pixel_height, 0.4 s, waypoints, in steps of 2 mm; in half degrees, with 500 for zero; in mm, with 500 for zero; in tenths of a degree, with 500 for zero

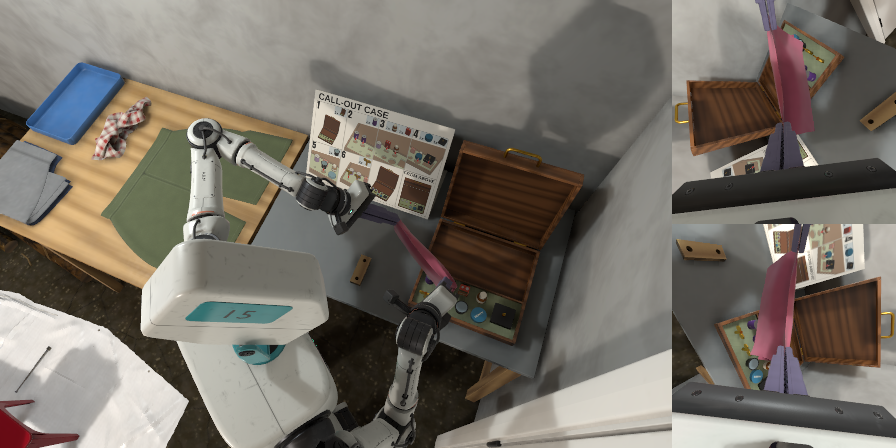R 180 1098 380, 38 66 64, 60 -71 37, 2. L 63 1098 564, 75 66 6, -60 71 -38, 2. Base. Camera 2114, -7 89 45, 100 8 0

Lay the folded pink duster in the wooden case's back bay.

R447282508499499499498 L394218508500498501498 B500500500
